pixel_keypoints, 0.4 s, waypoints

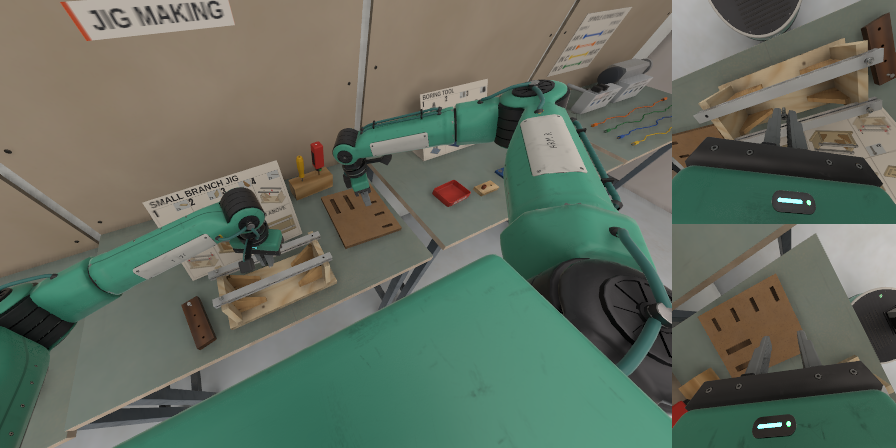R 101 -89 765, 34 55 76, 9 79 -61, 38. L -187 101 625, 0 62 79, -100 -6 5, 10. Base. Camera 766, 0 -61 -79

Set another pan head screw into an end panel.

R520420500 L467499548469536542475538539 B500500500
